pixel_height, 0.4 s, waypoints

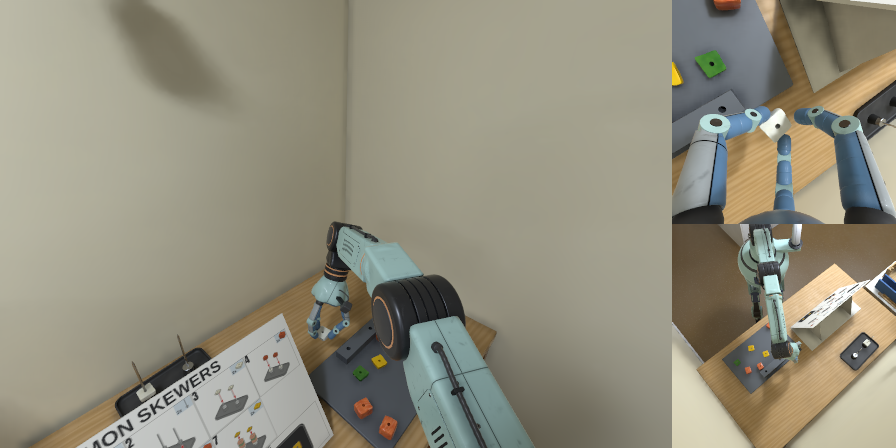R -38 613 575, -24 93 -29, -97 -19 18, 33, tips 0 -26 146, 19 11 145, -22 13 146. Base. Camera 738, 0 47 88, 100 0 0

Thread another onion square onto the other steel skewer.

R306309169509529499496t500502499i500500500m502496499
